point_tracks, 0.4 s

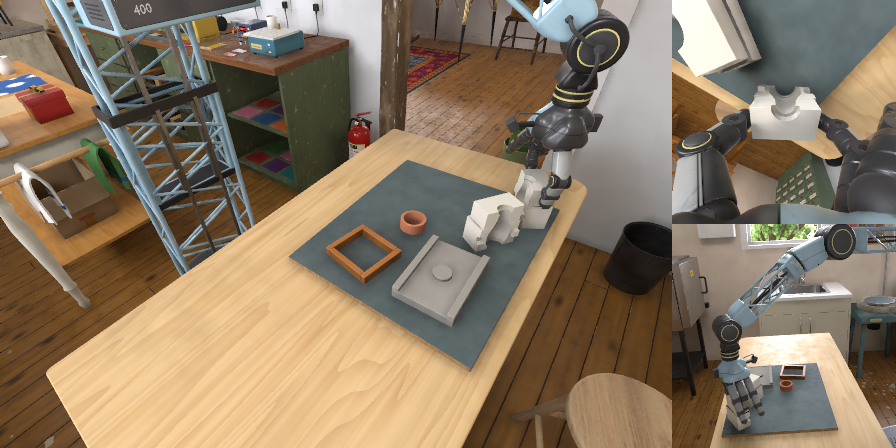R 434 -87 748, 7 76 65, 11 -65 75, 80, tips 0 -52 176, 30 125 157, 0 51 178, -30 119 162. Base. Camera 550, -6 -76 -65
0: (557.5, 130.2, 0.670)
1: (545.9, 196.4, 0.710)
2: (530.8, 169.7, 0.785)
3: (0.000, -0.052, 0.176)
4: (0.030, 0.125, 0.157)
5: (0.000, 0.051, 0.178)
6: (-0.030, 0.119, 0.162)
base: (0.000, 0.000, 0.000)

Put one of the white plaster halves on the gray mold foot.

0: (558.9, 126.6, 0.665)
1: (545.5, 190.6, 0.713)
2: (533.2, 169.3, 0.773)
3: (0.000, -0.022, 0.170)
4: (0.030, 0.114, 0.165)
5: (0.000, 0.001, 0.163)
6: (-0.030, 0.113, 0.167)
